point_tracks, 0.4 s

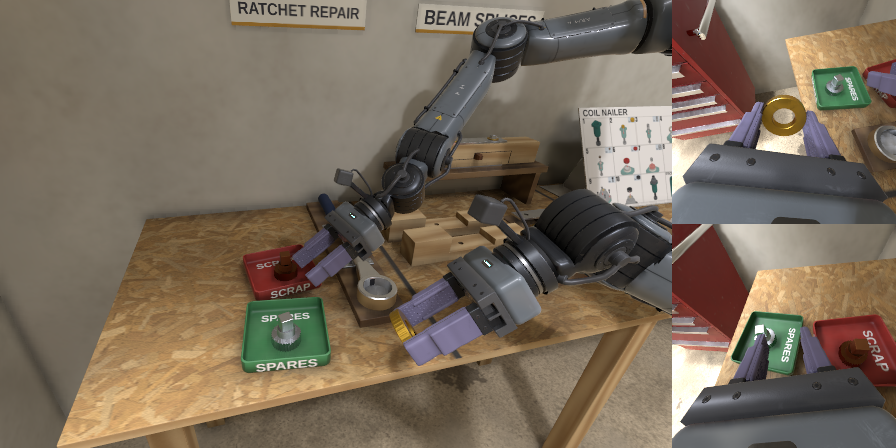R -45 71 585, -77 63 -11, -47 -44 77, 46. L 87 121 401, -83 55 14, -1 -27 96, 56. Base. Camera 443, 4 -88 -48
0: (363.4, 220.0, 0.598)
1: (316.5, 277.0, 0.560)
2: (300.1, 255.8, 0.611)
10: (507.5, 274.5, 0.384)
11: (405.5, 313.1, 0.438)
12: (420.3, 351.1, 0.364)
base: (0.000, 0.000, 0.000)

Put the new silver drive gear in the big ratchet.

0: (368.4, 240.9, 0.567)
1: (321.7, 304.5, 0.526)
2: (302.1, 280.2, 0.575)
10: (507.9, 274.3, 0.383)
11: (406.4, 314.8, 0.433)
12: (419.5, 348.0, 0.368)
